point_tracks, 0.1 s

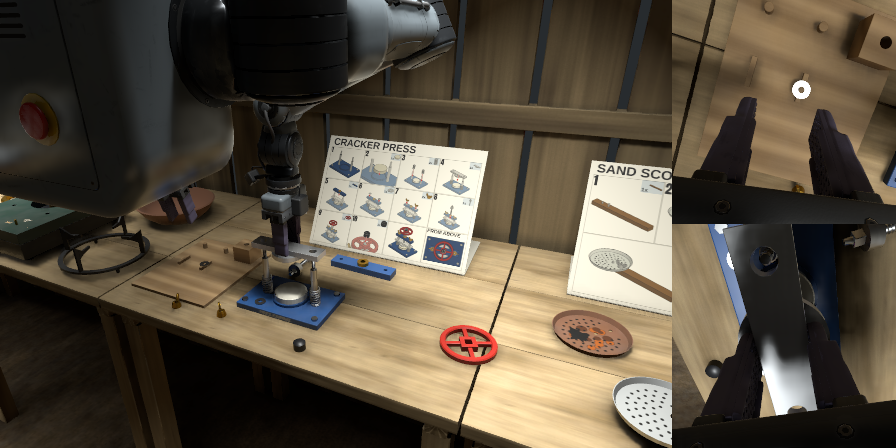R -100 44 993, 2 91 42, 45 -38 81, 36. L -360 -21 1120, 12 75 65, 95 11 -31, 42. Base. Camera 595, -2 -91 -42
0: (282.9, 189.8, 0.943)
1: (279.4, 249.8, 0.971)
2: (293.6, 238.6, 1.016)
10: (162.6, 172.0, 1.042)
11: (192.1, 215.6, 1.111)
12: (169.8, 212.8, 1.130)
base: (0.000, 0.000, 0.000)

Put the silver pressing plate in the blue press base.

0: (282.8, 192.0, 0.945)
1: (280.6, 250.8, 0.977)
2: (292.3, 241.5, 1.014)
10: (162.6, 172.0, 1.042)
11: (192.1, 215.5, 1.111)
12: (169.8, 212.7, 1.130)
